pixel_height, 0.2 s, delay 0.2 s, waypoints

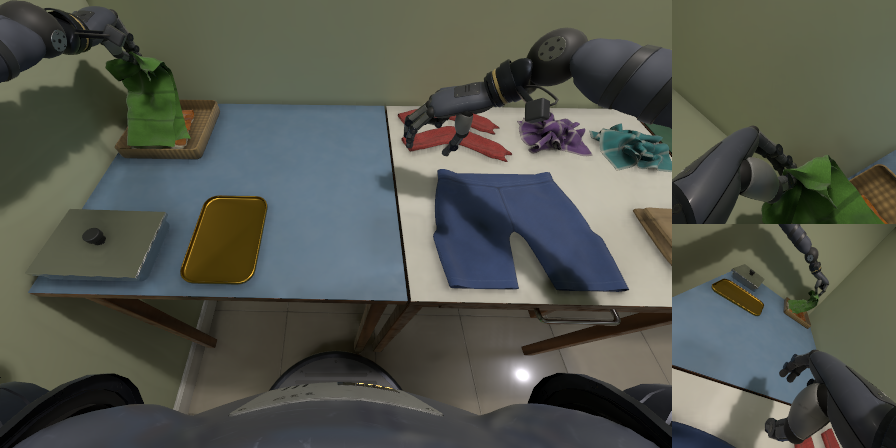R 191 384 439, -13 99 4, -96 -14 26, 60, tips 15 9 124, 24 84 125, 6 84 125, -10 40 66, -22 39 59. L -467 316 665, -7 87 48, 0 48 -88, 0, tips 16 -36 125, 25 -49 125, 7 -47 126, -10 -43 56, -22 -42 51. Base. Head 0 57. Camera 507, 0 84 54, 100 0 0

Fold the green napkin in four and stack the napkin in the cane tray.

R428144122500499500499t500500500i500500500m500500500r500500500l500500500 L135053185505501500501t501476490i496510495m498511494r500500500l500500500 B500500500 E500498
